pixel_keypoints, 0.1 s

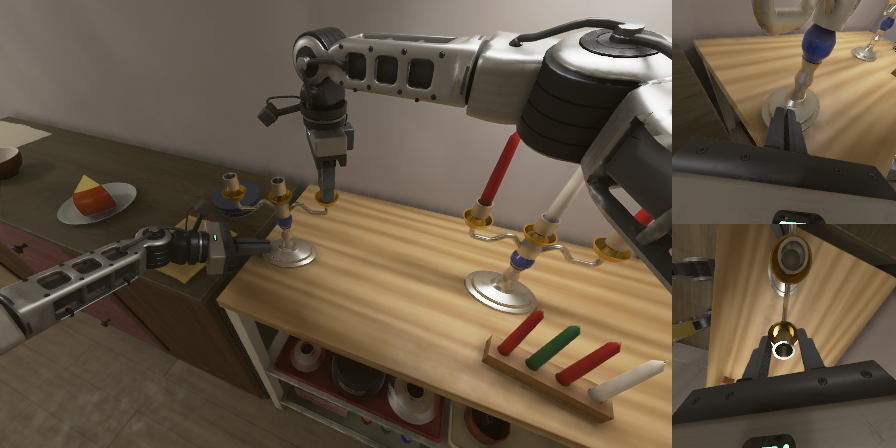R -18 -67 504, 0 73 68, -21 -66 72, 36. L -160 50 617, 83 3 55, 42 62 -67, 3. Base. Head -5 43. Camera 484, 0 -74 -68

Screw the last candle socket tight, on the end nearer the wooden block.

R487348500495456502483432498 L371535504431541500427528507 B500500500
